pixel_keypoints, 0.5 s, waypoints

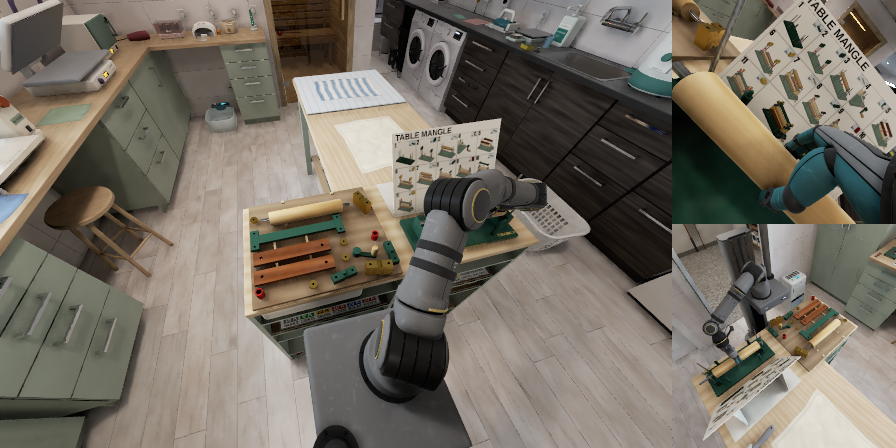R 441 -32 779, 0 61 79, -21 -77 60, 43, tips 13 12 104, 17 66 105, 4 67 105. Base. Head -13 52. Camera 685, 0 -62 -79

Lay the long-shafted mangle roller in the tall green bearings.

R646448509632495514624479502t501516497i500490498m500494498 B500500500 E500500
